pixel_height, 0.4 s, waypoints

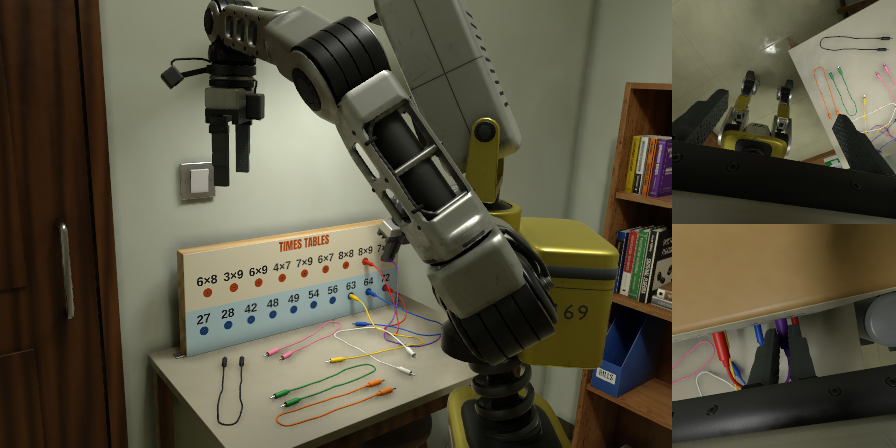R 166 503 1601, -24 92 32, 81 1 58, 11. L -149 144 860, 0 100 0, 9 0 100, 110. Base. Camera 668, 1 25 97, 100 -3 0

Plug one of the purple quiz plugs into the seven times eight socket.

R388256164504500502489 L231170523500500500500 B500499501
